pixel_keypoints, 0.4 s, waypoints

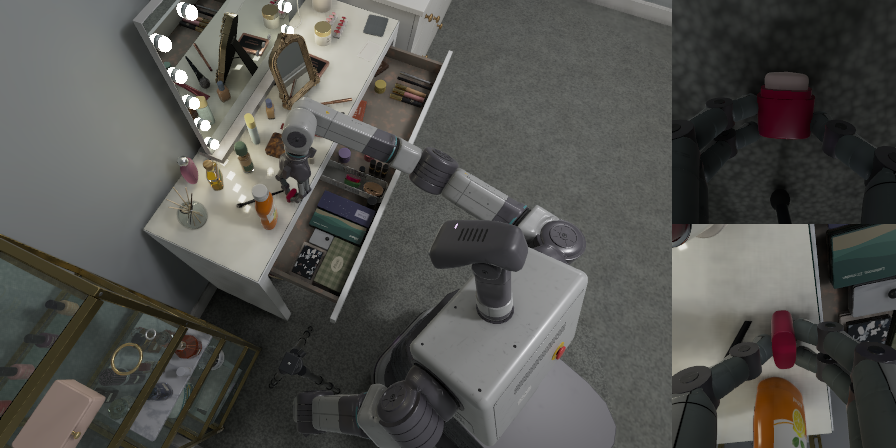R -129 -89 1051, -17 58 80, 82 53 -20, 10, tips 0 -14 145, 12 13 146, -12 13 146. L -68 789 1503, -2 38 92, -74 -63 25, 34, tips 0 27 144, 12 -25 146, -12 -25 146. Camera 1727, 2 -38 -92

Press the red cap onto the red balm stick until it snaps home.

R459410500452450499458456501t500526486i500478489m500478489 L469792396467780404475791405t500473490i500521492m500523492
